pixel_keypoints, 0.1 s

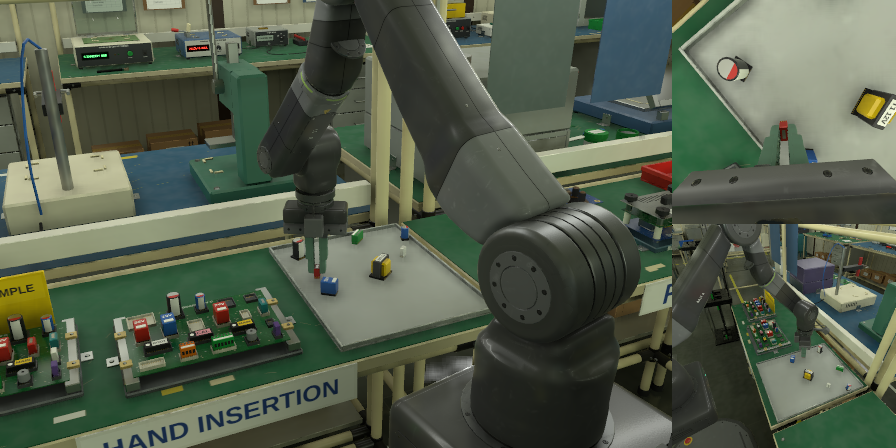R -34 76 1168, 1 91 41, 100 2 -7, 10. Camera 588, -1 -91 -42

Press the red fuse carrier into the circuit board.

R471461477467554477478553478
